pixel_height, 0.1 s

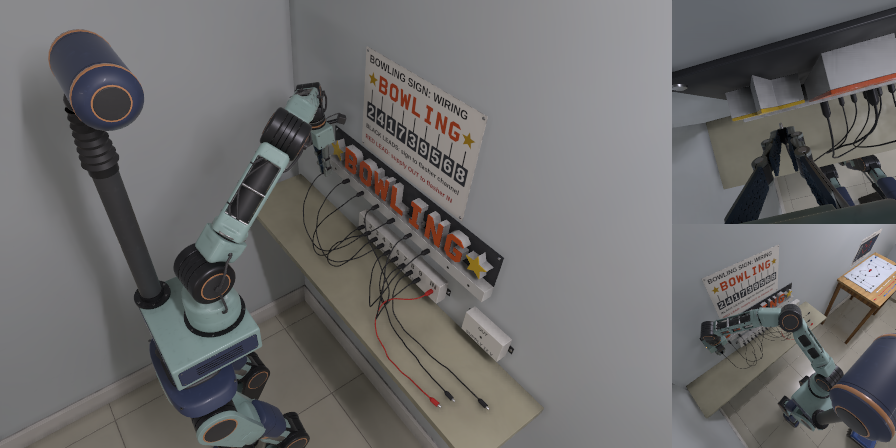R -29 970 1295, 15 98 10, 57 -1 -82, 13. Base. Camera 1205, 0 68 73, 100 -1 0

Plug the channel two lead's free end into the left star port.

R325167235500500500487
